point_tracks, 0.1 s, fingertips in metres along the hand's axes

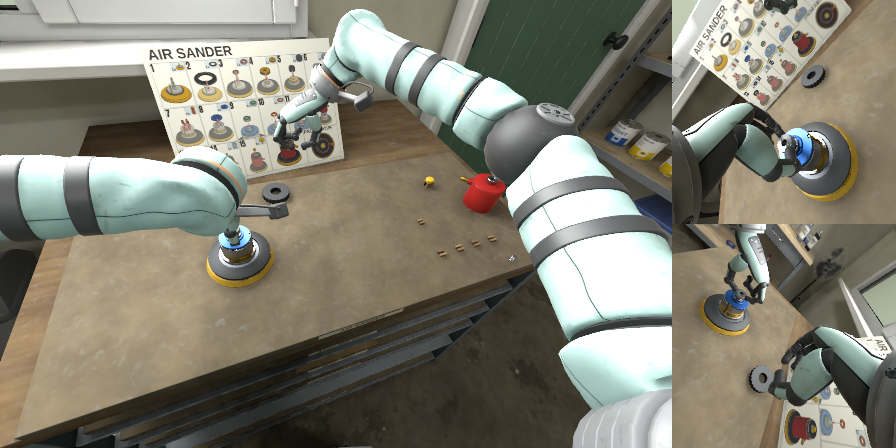R -74 -143 539, -9 67 74, -98 8 -19, 4, tips 14 27 90, 15 51 92, 5 36 62. L -177 15 478, -7 67 74, 39 70 -60, 9, tips 15 -24 91, 15 -55 91, 5 -37 53. Base. Head -21 36. Camera 476, 8 -67 -74
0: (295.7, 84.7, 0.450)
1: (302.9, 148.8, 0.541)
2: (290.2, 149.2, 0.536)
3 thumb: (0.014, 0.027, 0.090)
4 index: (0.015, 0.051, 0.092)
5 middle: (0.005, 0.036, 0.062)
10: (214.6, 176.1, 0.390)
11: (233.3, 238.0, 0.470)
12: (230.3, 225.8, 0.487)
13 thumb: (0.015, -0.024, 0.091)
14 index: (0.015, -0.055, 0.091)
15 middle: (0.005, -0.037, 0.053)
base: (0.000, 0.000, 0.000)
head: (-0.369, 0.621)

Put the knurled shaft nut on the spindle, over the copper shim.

0: (295.7, 84.7, 0.450)
1: (303.0, 148.8, 0.541)
2: (290.3, 149.2, 0.537)
5 middle: (0.005, 0.036, 0.063)
10: (214.8, 176.2, 0.392)
11: (230.0, 236.3, 0.473)
12: (233.1, 227.5, 0.487)
13 thumb: (0.016, -0.034, 0.087)
14 index: (0.016, -0.047, 0.087)
